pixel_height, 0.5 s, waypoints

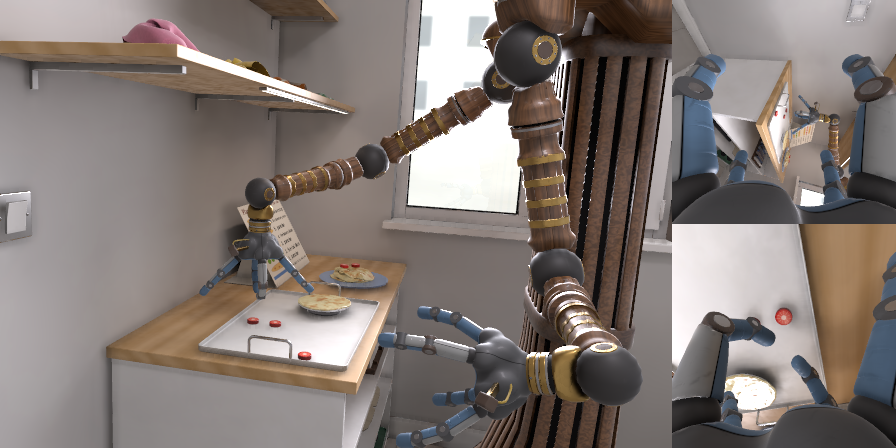R -190 436 1447, 1 100 1, -26 0 96, 39, tips 0 -30 163, 146 0 158, 0 29 163, -143 0 160. L 151 369 842, -83 25 49, -51 -67 -53, 195, tips 0 110 179, 110 0 179, 0 -110 179, -110 0 179. Base. Camera 512, 1 16 99, 100 -5 0

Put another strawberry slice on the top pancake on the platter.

R252311036499505501499t500501500i500500500m500501500r497500497 L416371142500500500500m500500500 B500500500
